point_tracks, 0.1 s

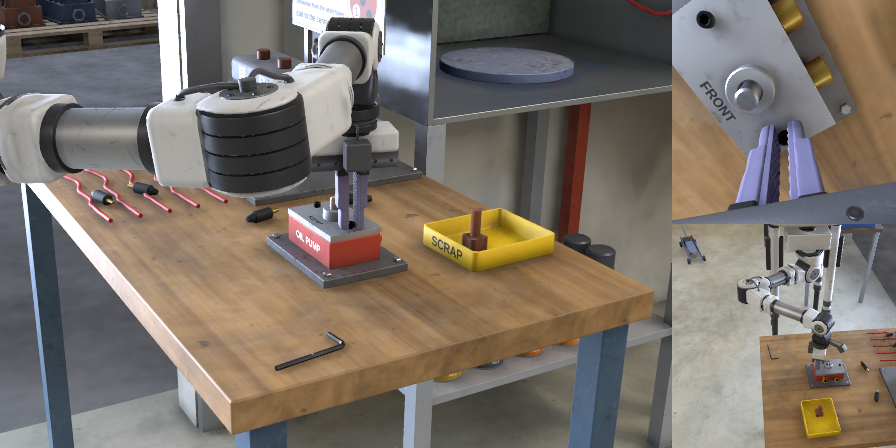R 19 -7 1297, 0 93 36, 98 -7 18, 9. Base. Camera 528, 1 -93 -36
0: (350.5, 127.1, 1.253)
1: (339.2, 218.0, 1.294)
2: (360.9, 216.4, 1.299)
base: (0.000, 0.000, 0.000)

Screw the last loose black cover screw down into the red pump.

0: (350.8, 127.4, 1.252)
1: (342.5, 216.9, 1.298)
2: (357.2, 218.8, 1.291)
